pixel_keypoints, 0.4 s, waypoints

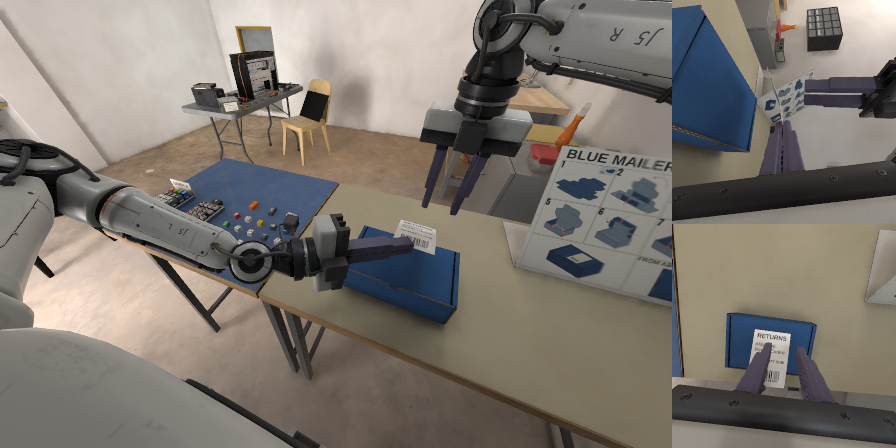R 199 -39 426, 1 72 70, 90 29 -31, 40. L 124 39 407, 96 -8 26, 8 -82 -56, 0. Base. Camera 472, 0 -74 -67

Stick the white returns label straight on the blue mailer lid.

R599425634569493606597505612 L500569586558554590556563579 B500500500
